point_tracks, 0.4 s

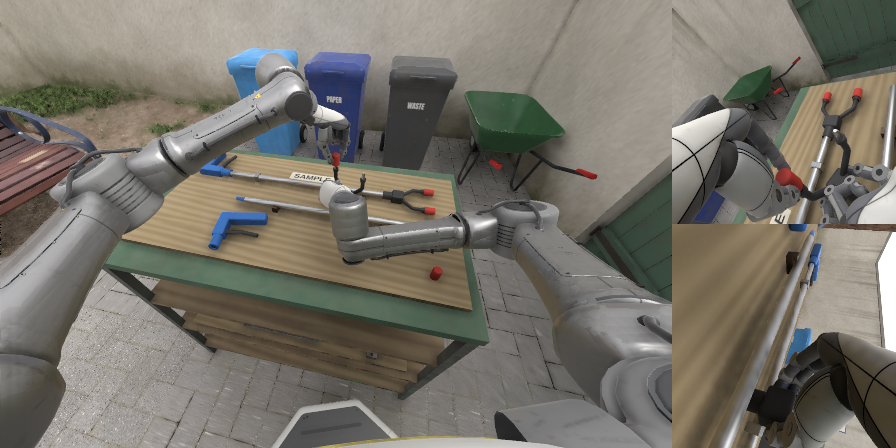R 30 -82 705, 48 -17 86, -83 -41 39, 34, tips 14 23 134, 25 73 136, 7 74 135, -11 47 60. L -2 -180 641, 4 66 75, -82 46 -35, 6, tips 16 -36 134, 17 -67 135, 7 -49 68, -11 -46 60. Base. Camera 1373, 0 -69 -73
0: (323.9, 198.6, 0.602)
1: (353.2, 198.6, 0.695)
2: (337.6, 191.9, 0.716)
3: (0.014, 0.023, 0.134)
4: (0.025, 0.073, 0.136)
5: (0.007, 0.074, 0.135)
6: (-0.011, 0.047, 0.060)
10: (331.9, 110.7, 0.551)
11: (330.3, 157.6, 0.637)
12: (338.2, 154.2, 0.646)
13: (0.016, -0.036, 0.134)
14: (0.017, -0.067, 0.135)
15: (0.007, -0.049, 0.068)
16: (-0.011, -0.046, 0.060)
base: (0.000, 0.000, 0.000)

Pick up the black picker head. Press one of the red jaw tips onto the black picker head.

0: (323.9, 198.9, 0.602)
1: (351.0, 197.6, 0.698)
2: (339.7, 192.7, 0.713)
3: (0.017, 0.051, 0.126)
4: (0.024, 0.059, 0.131)
5: (0.006, 0.061, 0.130)
10: (332.0, 115.4, 0.558)
11: (331.3, 160.7, 0.645)
12: (337.3, 158.0, 0.652)
13: (0.019, -0.061, 0.124)
14: (0.021, -0.041, 0.125)
15: (0.007, -0.048, 0.068)
